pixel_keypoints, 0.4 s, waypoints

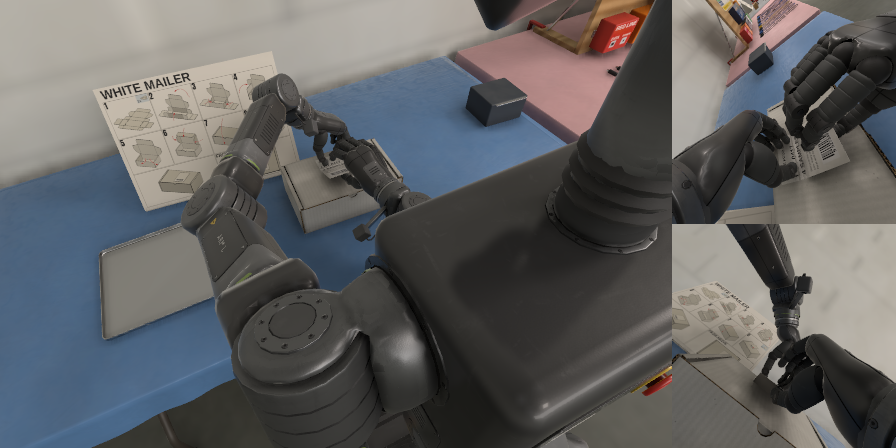R 10 -130 832, -42 -18 89, -42 -83 -37, 34, tips 15 22 124, 21 70 125, 4 71 125, -12 71 122, -27 74 109. L -6 -162 899, 8 65 76, -85 44 -29, 30, tips 15 -24 124, 21 -69 125, 4 -69 124, -13 -70 122, -27 -72 110. Base. Camera 1454, -6 -63 -77

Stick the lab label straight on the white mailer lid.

R531420497508430496501402499t500500500i500501500m500500500r500500500l500500500 L492337503486408501506394504t501499500i500500500m500499501r500500500l500500500 B500500500
